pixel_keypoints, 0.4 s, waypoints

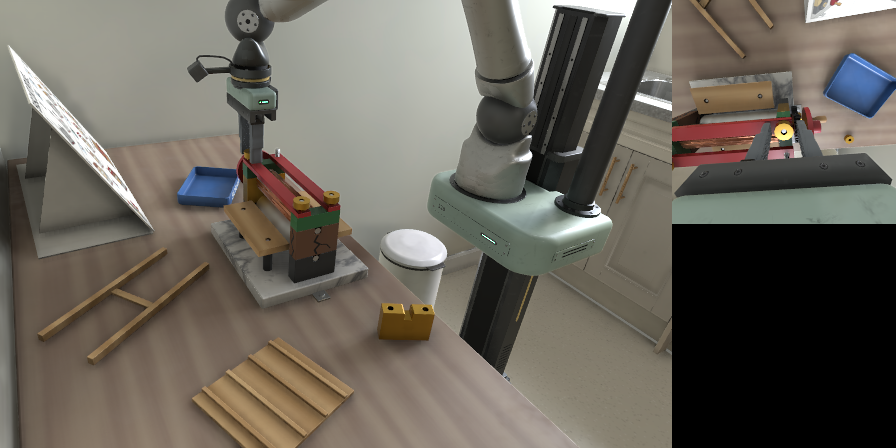R -153 -130 870, -8 86 50, -51 -47 72, 36. Base. Camera 506, 8 -86 -50

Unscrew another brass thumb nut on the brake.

R414291500417393516413387486 B500500500
